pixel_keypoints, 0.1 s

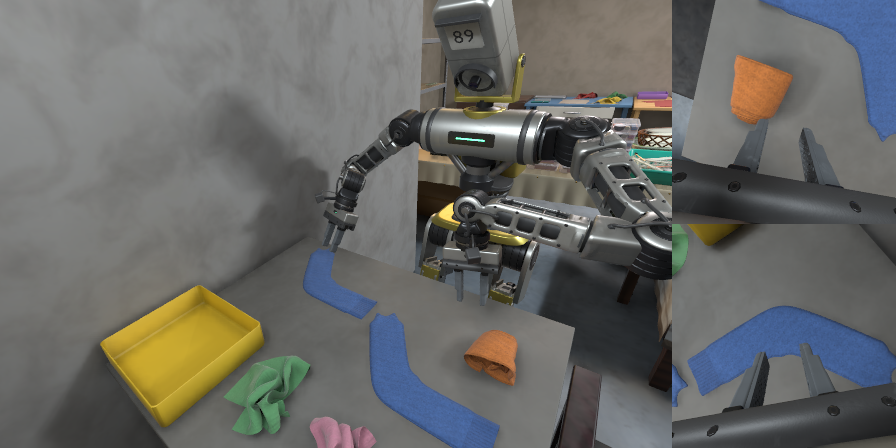R -19 66 1007, -34 92 18, -52 -35 78, 36. L 302 163 728, 11 96 27, -83 -6 55, 37. Base. Camera 637, -8 -89 -45

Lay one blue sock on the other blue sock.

R504474519495533523487521523 L619527530606597525628604531 B500500500
